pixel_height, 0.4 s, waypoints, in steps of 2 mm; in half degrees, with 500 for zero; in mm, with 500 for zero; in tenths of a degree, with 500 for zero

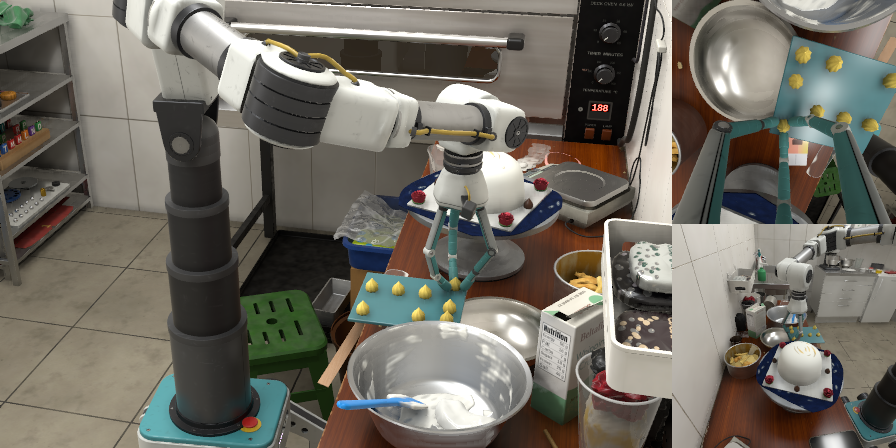R 190 744 1239, 0 100 0, -87 0 49, 17, tips 0 -16 200, 12 7 200, -13 7 199. Base. Camera 1628, 0 46 89, 100 1 0

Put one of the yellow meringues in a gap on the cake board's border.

R461203505500501500485t500504498i495497499m504497498 B500500500
